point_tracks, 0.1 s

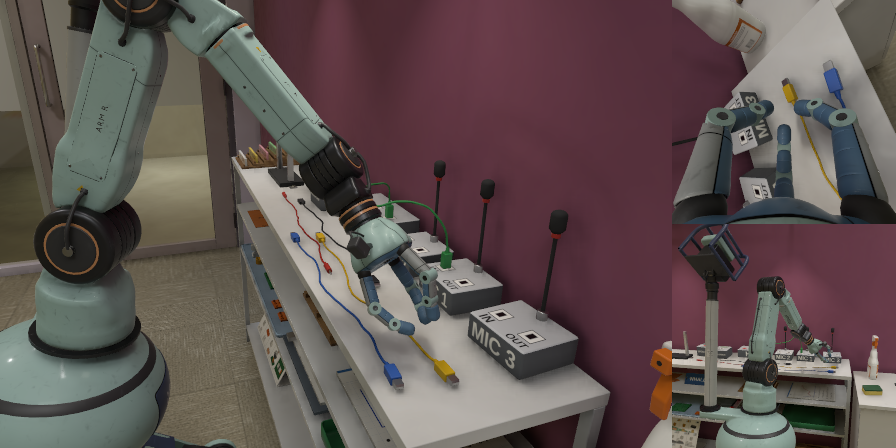R 117 129 664, 49 84 -21, -50 48 72, 28, tips 0 -22 146, 19 11 147, -19 11 146. Base. Camera 424, 0 -94 -35
0: (374.9, 242.3, 0.689)
1: (430.2, 309.8, 0.646)
2: (408.5, 321.4, 0.681)
3: (0.000, -0.022, 0.146)
4: (0.019, 0.011, 0.147)
5: (-0.019, 0.011, 0.146)
base: (0.000, 0.000, 0.000)

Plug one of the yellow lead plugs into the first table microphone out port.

0: (374.8, 242.5, 0.689)
1: (430.1, 309.9, 0.646)
2: (408.4, 321.6, 0.681)
5: (-0.019, 0.011, 0.147)
